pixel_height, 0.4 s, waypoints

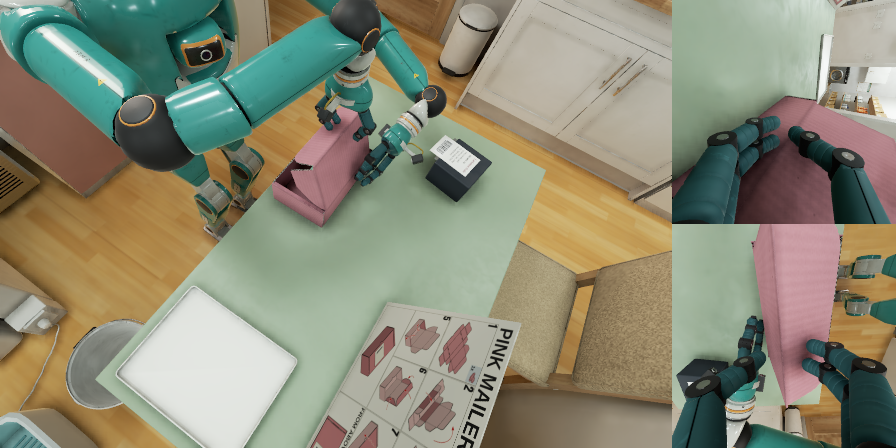R 73 509 465, 7 99 12, -84 0 54, 41, tips 0 -29 146, 12 32 146, -12 27 147. L 131 640 437, -63 50 -60, -36 -87 -34, 8, tips 0 13 146, 12 -12 147, -12 -12 146. Base. Camera 717, 9 90 43, 99 -10 0

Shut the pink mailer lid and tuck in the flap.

R327129175488500481480t500507498i500495499m500495499 L361175077500500500499t500499499i500500500m500500500 B500500500
